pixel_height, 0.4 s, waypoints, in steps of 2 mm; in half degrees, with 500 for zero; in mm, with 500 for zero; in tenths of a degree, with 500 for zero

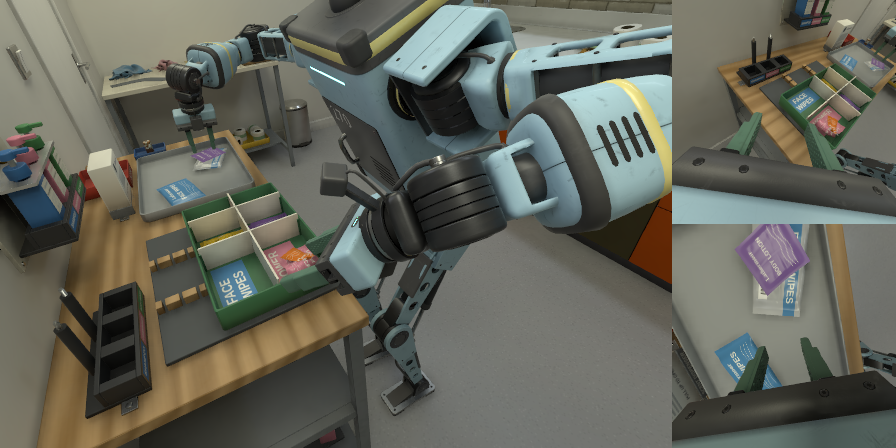R -449 429 1041, -10 99 12, 92 4 39, 46. L -67 306 340, -76 57 32, 38 -2 93, 60. Base. Camera 1352, -5 59 81, 100 9 0

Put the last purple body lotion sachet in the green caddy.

R196141455486540493500 L304262523 B500500500
